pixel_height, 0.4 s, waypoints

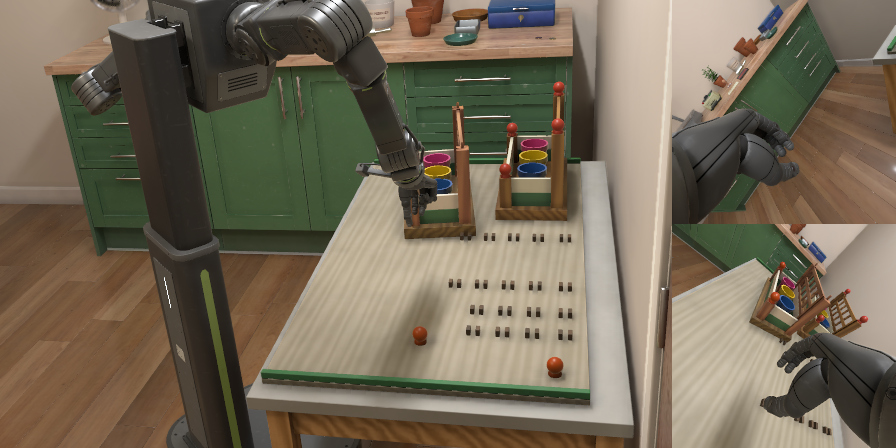R 86 722 1542, -1 100 0, 42 0 91, 40, tips 13 13 104, 20 65 106, 5 66 105, -8 34 55, -18 33 50. L -405 661 2310, -2 100 2, -53 1 -85, 16, tips 12 -25 105, 20 -53 106, 5 -54 105, -8 -34 56, -18 -33 50. Base. Camera 910, -4 43 90, 99 10 0

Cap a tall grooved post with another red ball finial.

R416276125499526499501t500500500m500500500r500500500l500500500 L217098249500500500499t500500500i500500500m499500500r500500500l500500500 B500500500
